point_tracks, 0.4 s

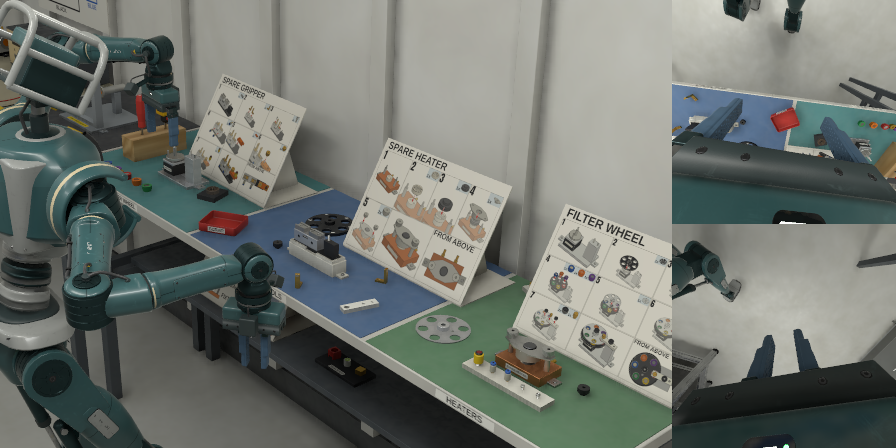R -155 260 2019, -1 91 42, 97 11 -20, 28. L -422 -219 2565, -1 91 42, -57 -35 74, 110. Base. Camera 1193, 1 -91 -42
0: (252.9, 303.9, 1.969)
1: (242.3, 357.2, 2.024)
2: (266.1, 360.5, 2.014)
10: (158.5, 85.4, 2.515)
11: (149.6, 125.5, 2.613)
12: (173.7, 140.7, 2.516)
base: (0.000, 0.000, 0.000)

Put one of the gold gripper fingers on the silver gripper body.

0: (252.8, 303.9, 1.969)
1: (242.2, 357.1, 2.024)
2: (266.0, 360.4, 2.014)
10: (158.3, 85.4, 2.515)
11: (149.4, 125.5, 2.613)
12: (173.5, 140.6, 2.516)
base: (0.062, 0.068, 0.016)
